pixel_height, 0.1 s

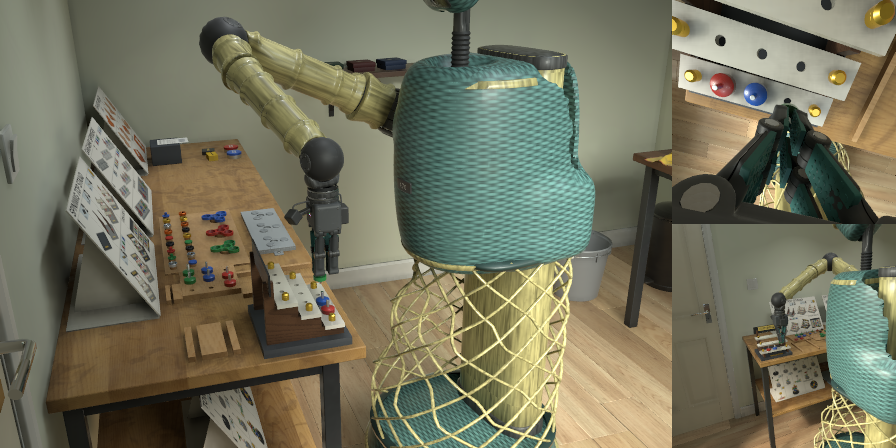R -38 599 1316, 0 100 0, -27 0 96, 5. Base. Camera 711, -1 36 93, 100 3 0

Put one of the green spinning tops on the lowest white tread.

R325270100499500500495 B500500500
